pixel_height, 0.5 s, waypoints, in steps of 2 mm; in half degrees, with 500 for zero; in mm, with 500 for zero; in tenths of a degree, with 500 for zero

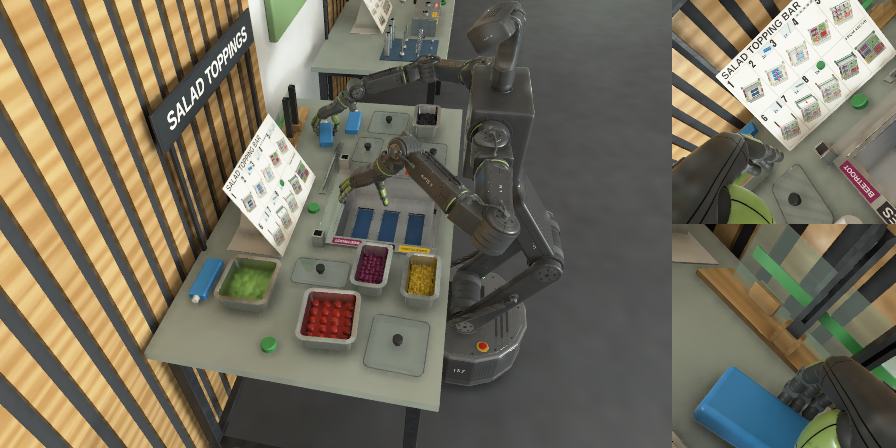R -100 1152 1781, -14 99 -2, -99 -14 -7, 49, tips 16 14 124, 20 79 125, 3 79 125, -13 79 122, -28 76 110. L 37 920 1079, -1 100 0, 94 1 -35, 96, tips 15 12 123, 21 -106 124, 4 -106 125, -13 -107 122, -28 -104 102. Base. Camera 2019, -3 68 73, 100 5 0

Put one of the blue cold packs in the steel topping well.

R326127456500503501485t500535491i501480496m501489498r500496499l500497500 L365197549 B500500500
